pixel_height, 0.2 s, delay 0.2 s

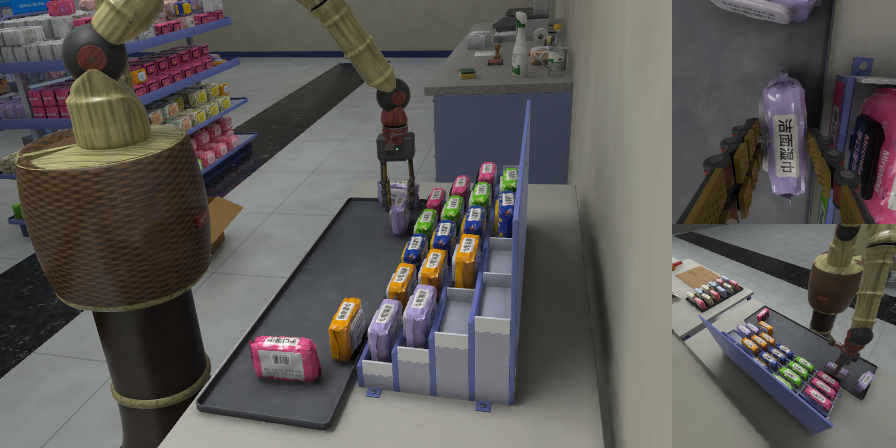R 107 597 1471, 0 100 -1, 98 0 -20, 44. Base. Camera 678, -4 40 92, 100 10 0

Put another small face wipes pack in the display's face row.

R398179147500500500497 B500500500
